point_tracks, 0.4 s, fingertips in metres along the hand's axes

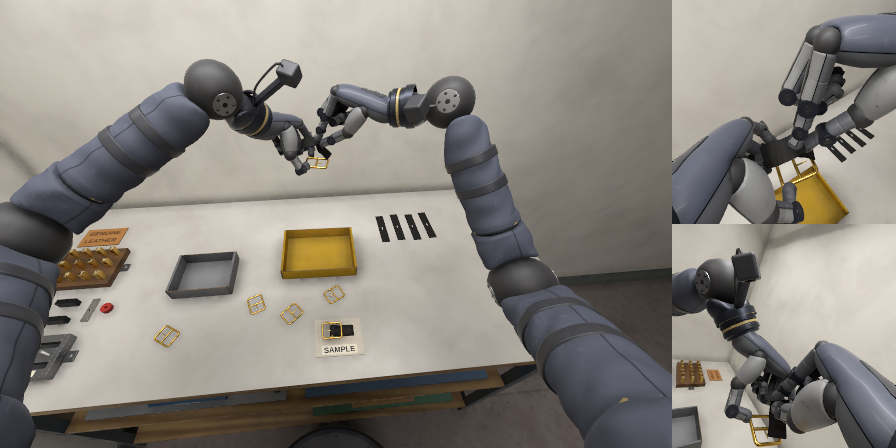R -30 -165 487, -67 48 56, -62 -78 -8, 0, tips 12 34 125, 18 46 124, 6 44 68, -10 41 61, -22 40 54. L -52 -122 535, 43 69 59, -14 69 -71, 20, tips 18 -22 107, 17 -71 108, 6 -44 67, -10 -42 59, -21 -40 54. Base. Head 0 46. Camera 620, 0 -69 -72
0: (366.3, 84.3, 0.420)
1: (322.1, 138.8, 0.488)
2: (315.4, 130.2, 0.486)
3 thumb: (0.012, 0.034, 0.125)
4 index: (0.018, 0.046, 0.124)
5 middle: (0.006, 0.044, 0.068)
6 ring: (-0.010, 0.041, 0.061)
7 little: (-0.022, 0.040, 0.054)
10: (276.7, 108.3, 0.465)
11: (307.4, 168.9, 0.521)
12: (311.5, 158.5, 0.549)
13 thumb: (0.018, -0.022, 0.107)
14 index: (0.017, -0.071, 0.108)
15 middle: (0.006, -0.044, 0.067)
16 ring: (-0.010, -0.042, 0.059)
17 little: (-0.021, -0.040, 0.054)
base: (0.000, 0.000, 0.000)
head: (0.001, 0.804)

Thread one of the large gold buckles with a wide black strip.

0: (359.3, 81.8, 0.441)
1: (318.7, 140.3, 0.491)
2: (310.9, 132.5, 0.489)
3 thumb: (0.016, 0.040, 0.123)
4 index: (0.018, 0.043, 0.123)
7 little: (-0.021, 0.040, 0.054)
10: (276.6, 108.3, 0.465)
11: (308.1, 166.9, 0.527)
12: (310.7, 160.3, 0.545)
13 thumb: (0.018, -0.024, 0.106)
14 index: (0.017, -0.066, 0.106)
16 ring: (-0.010, -0.042, 0.058)
